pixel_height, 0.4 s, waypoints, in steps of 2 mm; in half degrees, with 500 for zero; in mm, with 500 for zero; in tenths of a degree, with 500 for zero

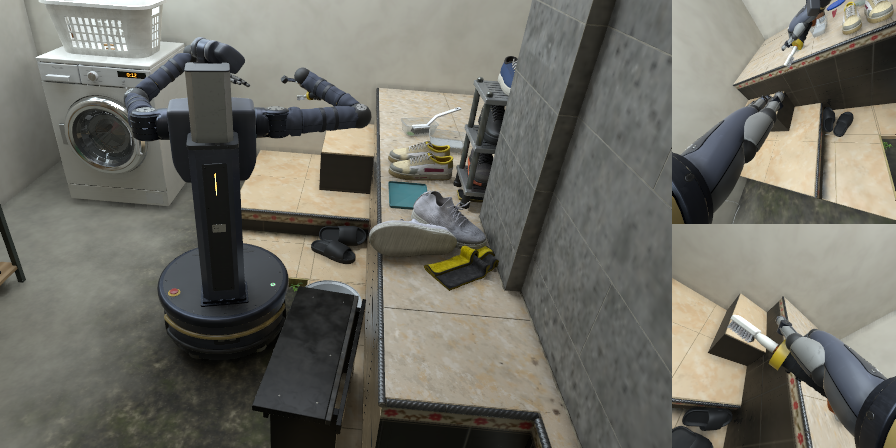R -39 727 2198, 23 95 22, 31 -29 90, 0, tips 65 96 78, 21 43 88, 5 38 83, -11 37 78, -29 43 69. L -443 707 2187, 18 98 -6, -88 14 -45, 30, tips 55 -104 75, 27 -143 97, 4 -153 102, -18 -145 98, -40 -123 85. Base. Camera 1564, 3 53 85, 100 -6 0

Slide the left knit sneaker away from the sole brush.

R300100417495487514500t500498502i501498493m500500493r500500495l500499498 L227094428500500500499t501500500i500500500m500501501r500500500l500500500 B500500500
